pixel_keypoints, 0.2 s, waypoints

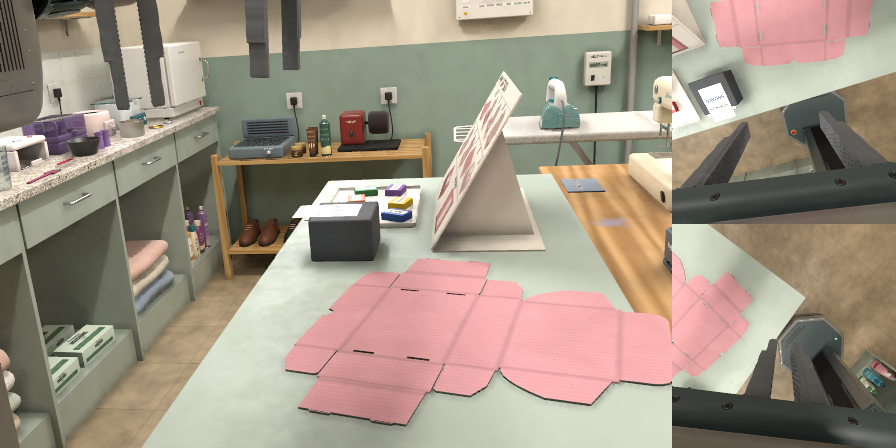R -185 -122 652, 7 95 29, -95 15 -27, 20. L -82 -219 949, 0 95 31, -31 30 -90, 100. Base. Camera 406, -7 -95 -29

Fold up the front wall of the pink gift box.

R284120505325301504282307504 L436132503421267503455256503 B500501500
